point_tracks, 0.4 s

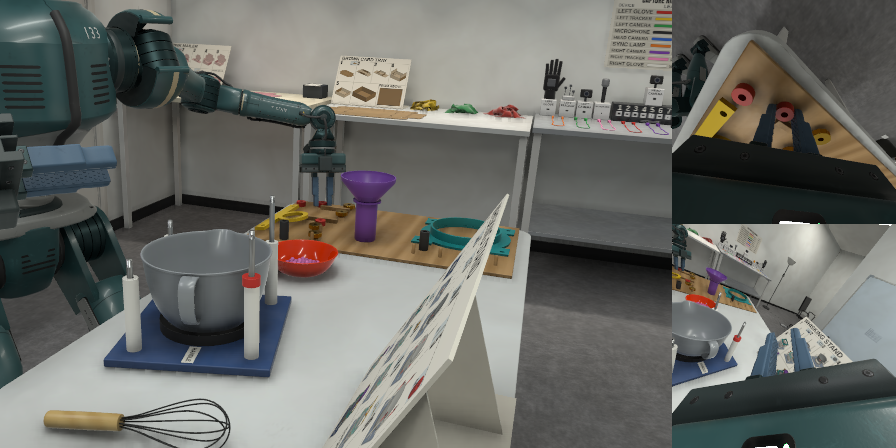R -222 -53 589, 79 -14 60, 47 -49 -73, 20. L -34 -57 1599, 0 100 9, 98 -2 21, 22. Base. Camera 439, 4 -96 -29
0: (-52.2, 178.5, 0.517)
1: (92.6, 177.8, 0.604)
2: (101.0, 153.9, 0.575)
10: (321.4, 152.8, 1.589)
11: (329.7, 200.5, 1.604)
12: (313.3, 200.7, 1.595)
base: (0.000, 0.000, 0.000)

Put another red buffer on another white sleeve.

0: (-52.0, 178.3, 0.517)
1: (92.8, 177.6, 0.604)
2: (101.2, 153.7, 0.575)
10: (321.7, 139.3, 1.549)
11: (325.7, 188.4, 1.562)
12: (317.7, 188.5, 1.558)
